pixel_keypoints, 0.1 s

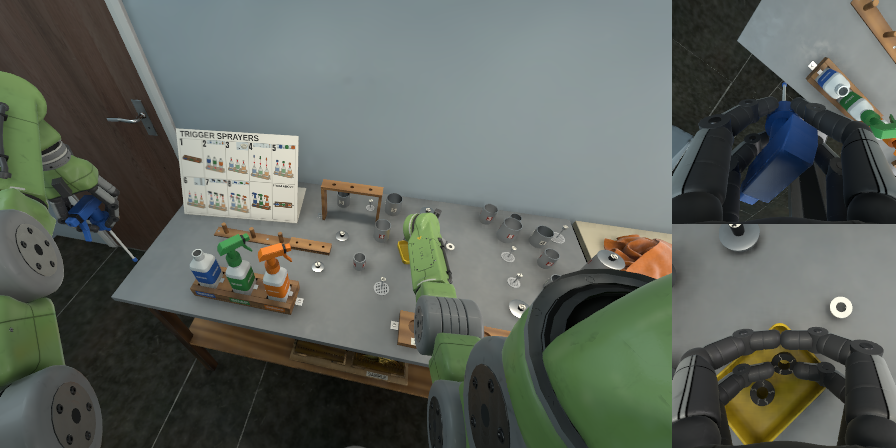R 297 62 1007, 32 20 93, 83 42 -38, 0, tips 18 -9 126, 18 5 124, -18 16 129, -18 -18 130. L -498 -11 650, 0 67 74, 89 -34 31, 11, tips 18 13 145, 18 -13 146, -18 -13 146, -18 14 146. Base. Head -22 48. Camera 821, 0 -67 -74

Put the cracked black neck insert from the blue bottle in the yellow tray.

R586518500584524502593530498t500501499i500499500m500486492r500516491 L229424499271489497260494502t499489495i504519491m504516493r504481491 B500500500
